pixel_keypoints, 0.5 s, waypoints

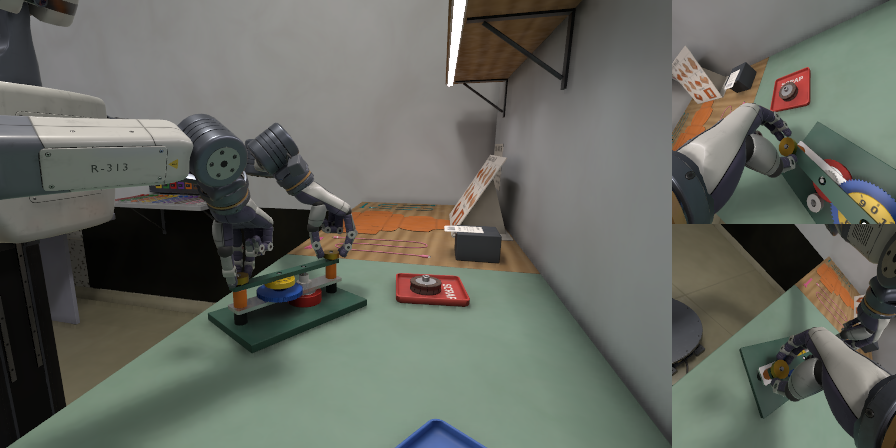R -158 79 600, 0 98 20, 10 -20 97, 30, tips 15 24 125, 24 69 125, 7 69 126, -10 40 66, -21 39 60. L -9 51 733, 0 98 20, -94 7 -32, 30, tips 15 -24 125, 24 -68 126, 6 -69 126, -10 -40 66, -21 -39 60. Base. Camera 1121, 0 -98 -20

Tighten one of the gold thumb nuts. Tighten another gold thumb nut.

R397462499401577516402568485t500509498i499494499m500493498r500500500l500500500 L493448499488541500500537502t501492499i500506500m500507499l500500500 B499500500
